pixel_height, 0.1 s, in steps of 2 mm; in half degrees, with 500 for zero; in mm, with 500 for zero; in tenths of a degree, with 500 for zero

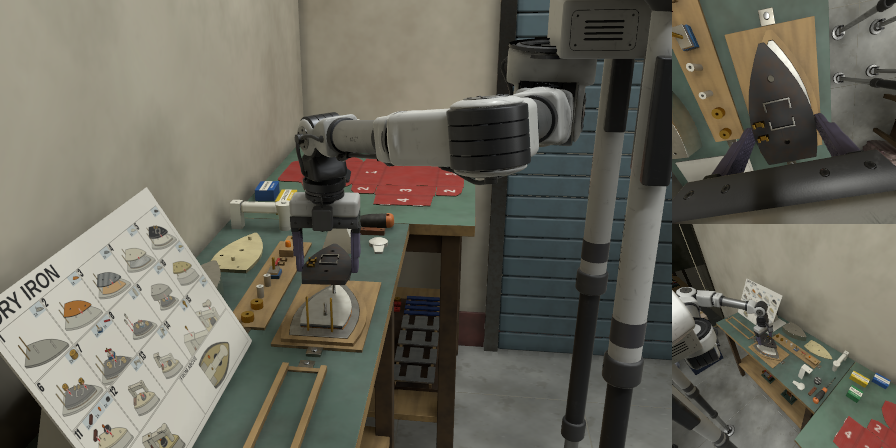R -29 495 1112, 0 100 1, 99 0 -12, 82. Base. Camera 1399, -1 36 93, 100 3 0

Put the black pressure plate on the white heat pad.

R325277441499506500490 B500500500
